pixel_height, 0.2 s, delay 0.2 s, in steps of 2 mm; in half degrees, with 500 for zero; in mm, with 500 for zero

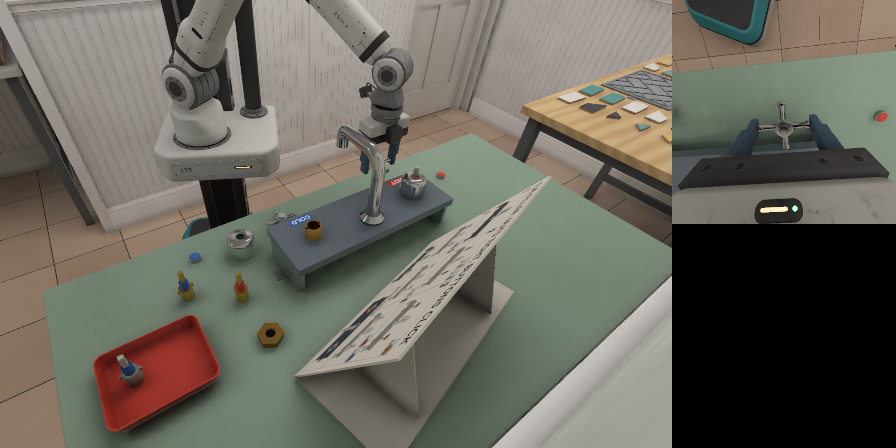R 128 506 763, -1 100 -1, 83 1 56, 72. Camera 1414, 3 68 73, 100 -5 0

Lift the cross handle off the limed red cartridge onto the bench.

R372182422500499499496
